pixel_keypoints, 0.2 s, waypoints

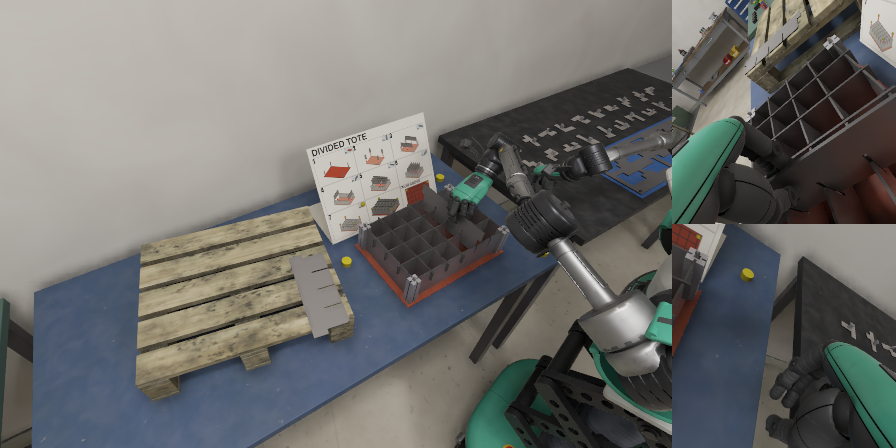R 584 -78 1063, 3 73 69, -20 -67 72, 13, tips 15 33 125, 24 61 125, 6 61 126, -10 40 66, -22 39 60. L 339 -20 1022, -3 80 60, 81 -33 48, 0, tips 16 -39 124, 24 -51 125, 6 -52 125, -10 -43 56, -22 -42 51. Base. Camera 858, -1 -69 -72

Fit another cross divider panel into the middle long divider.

R712408500699462503694455497t500500500i500500500m500501500r500500500l500500500 L627439511619491511615495511t503484494i497510496m499507497r500500500l500500500
